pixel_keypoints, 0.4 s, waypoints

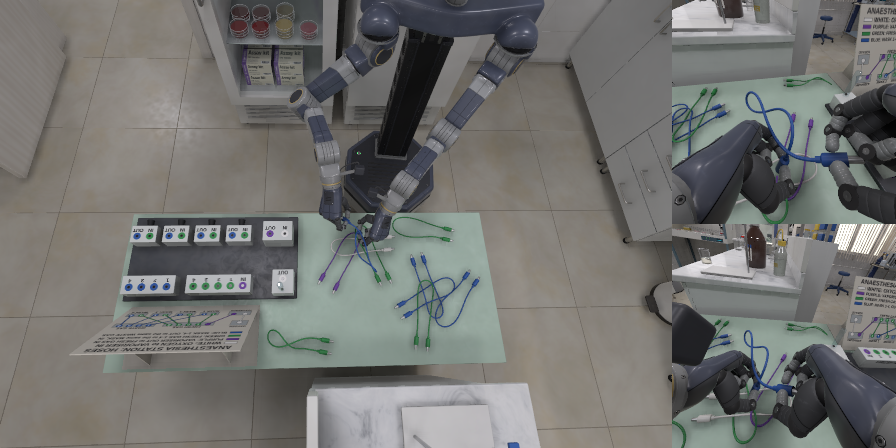R 35 -8 1134, 41 47 79, -32 88 -35, 3, tips 17 33 107, 19 57 108, 6 45 62, -10 43 55, -22 42 51. L 74 32 1184, -62 19 76, -7 -98 19, 3, tips 17 -34 106, 19 -58 109, 6 -45 62, -11 -43 56, -22 -42 51. Base. Camera 1963, 4 -36 -93

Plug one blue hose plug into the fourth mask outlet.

R493482591511505577510510580t501510495i501492495m500499501r500500500l500500500 L550495451528504465528509466t502482490i504518488m500500500r500500500l500500500
